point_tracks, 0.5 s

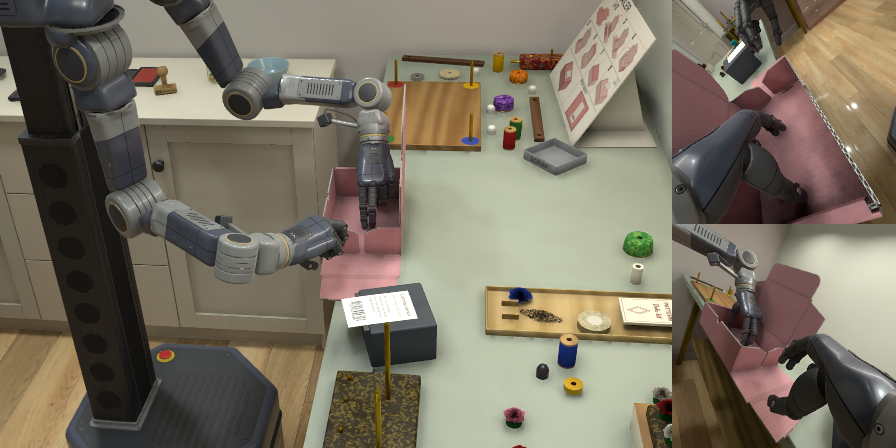R -20 51 1601, 35 42 84, 68 -73 8, 48, tips 15 16 124, 24 80 126, 6 78 125, -10 40 66, -21 39 60. L 68 -30 1831, 5 85 53, 3 -53 85, 90, tips 15 7 124, 24 -99 126, 7 -98 124, -10 -40 66, -21 -39 60. Base. Camera 978, -4 -84 -54
0: (298.4, 223.3, 1.501)
1: (311.1, 264.6, 1.599)
2: (336.4, 237.2, 1.604)
3: (0.015, 0.016, 0.124)
4: (0.024, 0.080, 0.126)
5: (0.006, 0.078, 0.125)
6: (-0.010, 0.040, 0.066)
7: (-0.021, 0.039, 0.060)
10: (366.0, 157.6, 1.768)
11: (367.6, 195.5, 1.877)
12: (367.7, 222.7, 1.784)
13: (0.015, 0.007, 0.124)
14: (0.024, -0.099, 0.126)
15: (0.007, -0.098, 0.124)
16: (-0.010, -0.040, 0.066)
17: (-0.021, -0.039, 0.060)
base: (0.000, 0.000, 0.000)

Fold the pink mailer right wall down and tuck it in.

0: (289.6, 254.2, 1.534)
1: (305.1, 298.2, 1.622)
2: (329.4, 269.7, 1.633)
3: (0.015, 0.014, 0.125)
4: (0.024, 0.079, 0.126)
5: (0.006, 0.079, 0.126)
6: (-0.011, 0.040, 0.066)
7: (-0.020, 0.039, 0.060)
10: (366.5, 162.0, 1.774)
11: (367.0, 198.7, 1.885)
12: (367.6, 226.7, 1.792)
13: (0.015, 0.005, 0.124)
14: (0.024, -0.099, 0.125)
15: (0.005, -0.102, 0.127)
16: (-0.010, -0.039, 0.065)
